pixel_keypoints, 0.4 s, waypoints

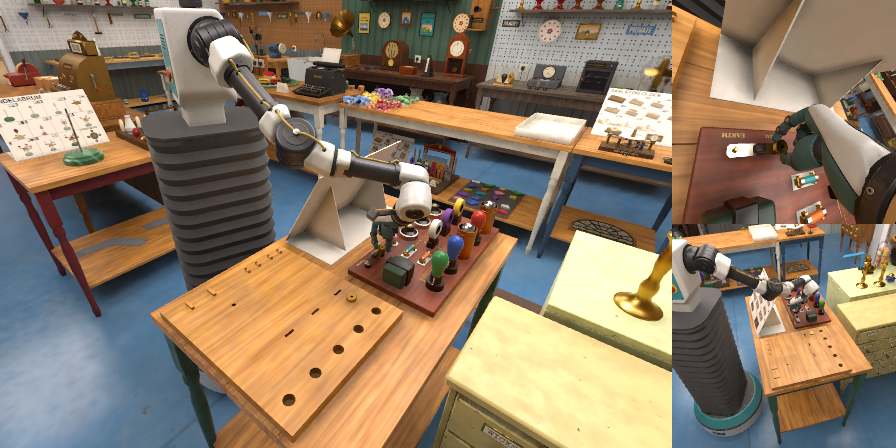R 134 65 994, -1 86 52, -36 -49 80, 1, tips 2 36 124, 28 57 125, 7 45 70, -10 42 62, -22 41 56. Base. Camera 597, 1 -86 -51

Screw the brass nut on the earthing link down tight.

R548478500545534503544530496t512508498i493493496m500500500r500500500l501500499 B500500500
